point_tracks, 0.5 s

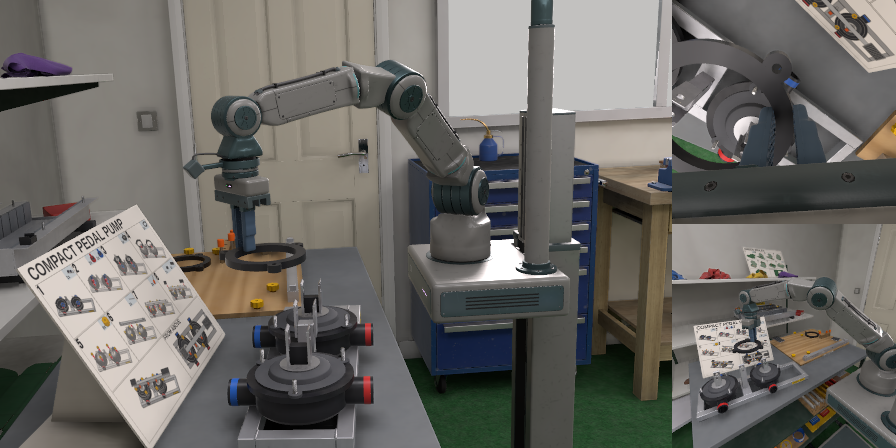R -162 34 1250, 4 97 23, -64 -15 76, 15. Base. Camera 1399, -4 -97 -22
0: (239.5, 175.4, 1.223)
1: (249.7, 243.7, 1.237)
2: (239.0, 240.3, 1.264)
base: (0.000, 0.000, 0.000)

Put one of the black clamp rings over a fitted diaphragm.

0: (266.4, 201.9, 1.124)
1: (273.6, 275.1, 1.142)
2: (268.7, 272.2, 1.159)
